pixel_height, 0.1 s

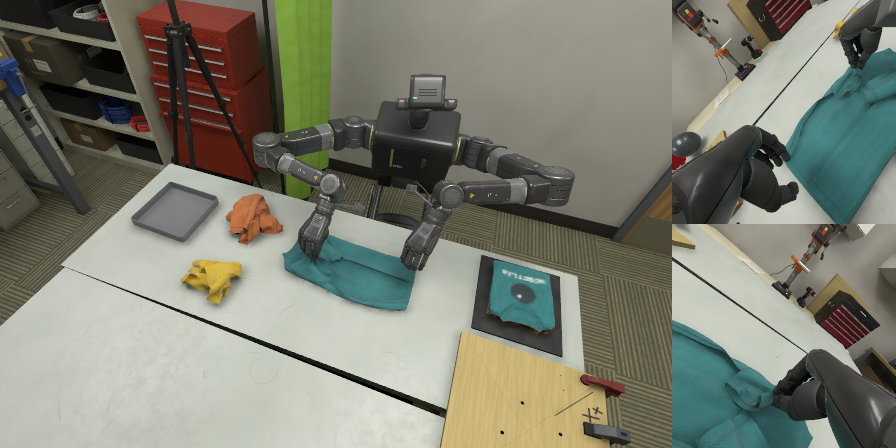R -42 955 757, -10 98 -19, -45 -22 -86, 0, tips 15 39 125, 22 50 126, 5 50 125, -12 47 122, -28 49 109. L 246 905 712, 0 100 0, 64 0 77, 30, tips 15 -24 124, 21 -69 125, 4 -69 125, -13 -70 122, -28 -72 109. Base. Camera 1026, 2 73 68, 100 -2 0

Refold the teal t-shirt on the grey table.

R315248078497506501500t504534483i497481491m500491495r500501500l500500500 L410257121500500500501t500500500i500500500m500500500r500500500l500500500 B500500500
